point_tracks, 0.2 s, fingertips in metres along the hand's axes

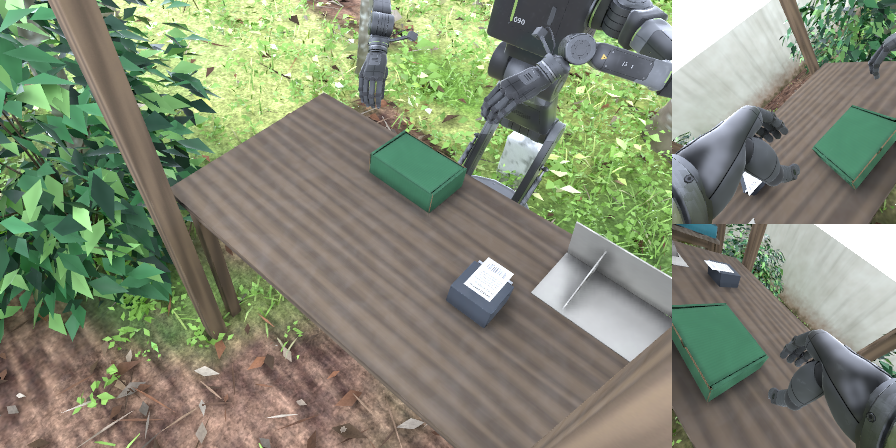R 135 -389 1477, 7 80 60, -30 59 -75, 52, tips 15 14 124, 21 80 125, 4 80 126, -12 81 122, -28 83 109. L 411 -286 1209, -23 58 78, 91 -16 39, 51, tips 15 -14 124, 21 -80 125, 4 -80 125, -12 -81 122, -27 -83 109. Base. Camera 1898, -1 -64 -77
0: (377.4, 60.2, 1.405)
1: (380.8, 94.2, 1.504)
2: (375.5, 103.3, 1.450)
3 thumb: (0.015, 0.014, 0.124)
4 index: (0.021, 0.080, 0.125)
5 middle: (0.004, 0.080, 0.126)
6 ring: (-0.012, 0.081, 0.122)
7 little: (-0.028, 0.083, 0.109)
10: (520.8, 72.4, 1.116)
11: (506.0, 110.2, 1.223)
12: (484.5, 112.2, 1.195)
13 thumb: (0.015, -0.014, 0.124)
14 index: (0.021, -0.080, 0.125)
15 middle: (0.004, -0.080, 0.125)
16 ring: (-0.012, -0.081, 0.122)
17 little: (-0.027, -0.083, 0.109)
base: (0.000, 0.000, 0.000)

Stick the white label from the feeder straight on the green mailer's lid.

0: (377.1, 59.6, 1.407)
1: (380.5, 93.7, 1.506)
2: (375.3, 102.7, 1.452)
4 index: (0.021, 0.081, 0.125)
5 middle: (0.004, 0.081, 0.126)
7 little: (-0.028, 0.083, 0.110)
10: (520.2, 71.1, 1.117)
11: (505.7, 109.1, 1.225)
12: (484.0, 111.1, 1.196)
13 thumb: (0.015, -0.013, 0.124)
16 ring: (-0.012, -0.082, 0.122)
base: (0.004, 0.007, 0.004)
